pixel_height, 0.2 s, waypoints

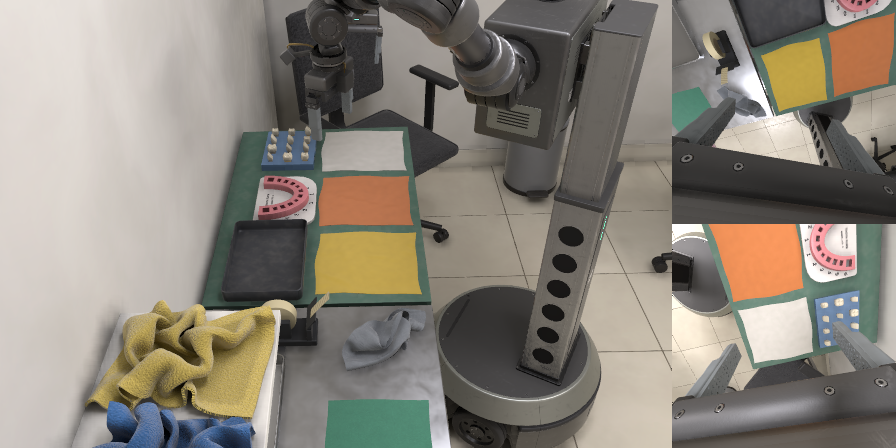R 12 740 1611, -9 99 -11, -100 -9 0, 110. L -39 670 1167, 0 100 0, 51 0 86, 110. Base. Camera 1096, -3 63 78, 100 5 0

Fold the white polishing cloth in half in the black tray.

R347061334494545498500 L331119426 B500500500
